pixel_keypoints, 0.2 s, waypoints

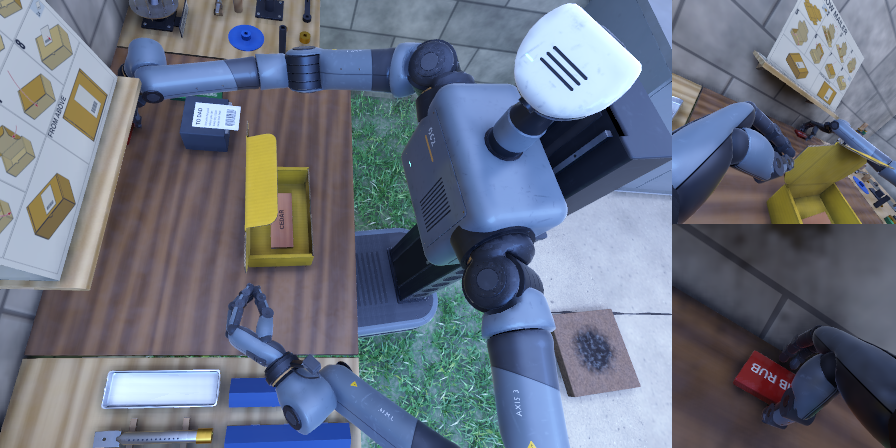R -563 -269 943, -22 48 85, -98 -10 -19, 65, tips 17 5 124, 27 87 125, 6 87 125, -16 87 121. L -159 131 690, -6 -81 58, 98 7 20, 0, tips 16 -40 123, 24 -52 125, 6 -50 125, -13 -52 121. Base. Camera 1636, 16 -38 -91

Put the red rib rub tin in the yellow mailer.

R271294508299352505271345509t500510500i499490500m500494500r501490500 L411699500t500498499i500502500m500501500r500499500 B500500501
